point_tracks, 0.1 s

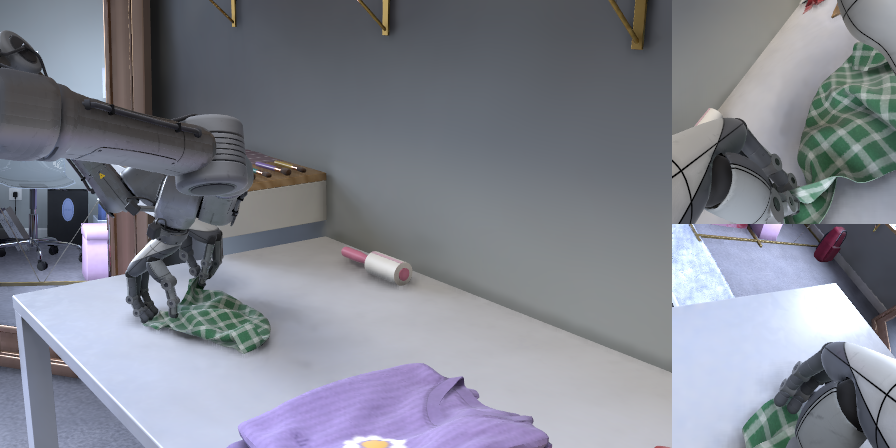R -331 165 1580, 23 96 13, -86 14 49, 46, tips 13 19 134, 25 79 135, 6 81 135, -11 84 132. L -273 109 1726, 3 97 26, -98 -2 21, 0, tips 18 -48 134, 27 -55 136, 5 -48 134, -11 -51 131. Base. Camera 588, 0 -97 -26
0: (140.4, 249.6, 1.564)
1: (170.5, 310.1, 1.563)
2: (143.9, 313.1, 1.596)
3: (0.013, 0.019, 0.134)
4: (0.025, 0.079, 0.135)
5: (0.006, 0.081, 0.135)
6: (-0.011, 0.084, 0.132)
10: (196.3, 219.5, 1.695)
11: (195.9, 276.5, 1.728)
12: (205.2, 276.8, 1.724)
13: (0.018, -0.048, 0.134)
14: (0.027, -0.055, 0.136)
15: (0.005, -0.048, 0.134)
16: (-0.011, -0.051, 0.131)
base: (0.000, 0.000, 0.000)

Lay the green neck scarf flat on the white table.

0: (134.0, 250.6, 1.569)
1: (165.6, 310.6, 1.567)
2: (136.5, 314.0, 1.602)
4: (0.026, 0.089, 0.136)
5: (0.006, 0.084, 0.136)
10: (196.3, 219.6, 1.696)
11: (195.8, 276.6, 1.728)
12: (205.1, 277.0, 1.724)
13: (0.023, -0.085, 0.111)
14: (0.018, -0.028, 0.122)
15: (0.005, -0.039, 0.128)
